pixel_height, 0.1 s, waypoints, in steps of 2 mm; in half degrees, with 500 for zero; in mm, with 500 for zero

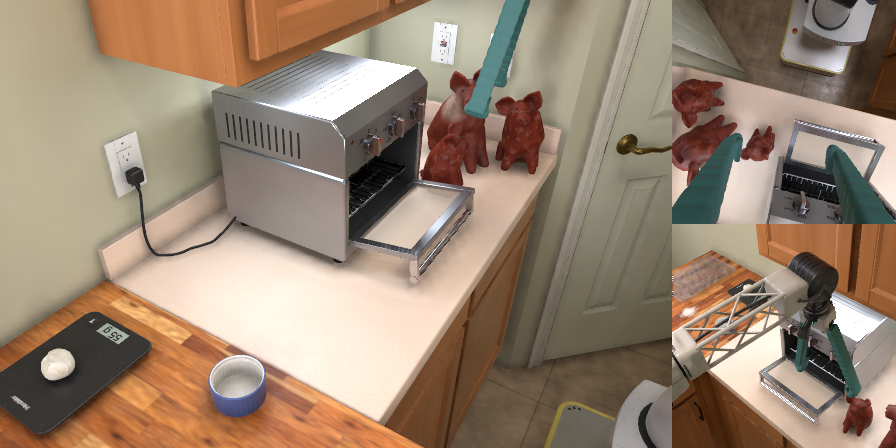R 322 423 1128, -14 99 9, -43 2 -90, 161. Camera 1641, 0 56 83, 100 0 0

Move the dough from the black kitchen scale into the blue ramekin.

R473111601501494510494
